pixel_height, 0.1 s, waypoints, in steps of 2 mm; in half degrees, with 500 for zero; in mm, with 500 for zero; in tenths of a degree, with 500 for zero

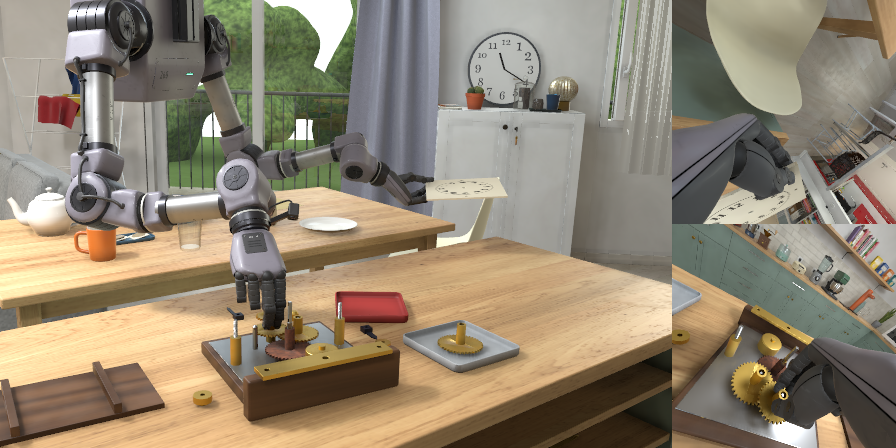R -91 387 982, 5 100 -3, 30 -4 -95, 7, tips 14 34 124, 21 56 126, 5 55 125, -11 40 64, -27 38 58. L 256 303 1757, 95 -22 24, -22 -97 -6, 0, tips 15 -40 124, 21 -52 125, 5 -53 125, -11 -53 121, -29 -54 108. Base. Camera 1301, 1 23 97, 100 -2 0

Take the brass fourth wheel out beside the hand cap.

R271313461500500500493t501512496i500494498m500497498r500500496l500500496 L429182500499500499501t512450461i497530481m500513493r500509496l500500500 B500500500
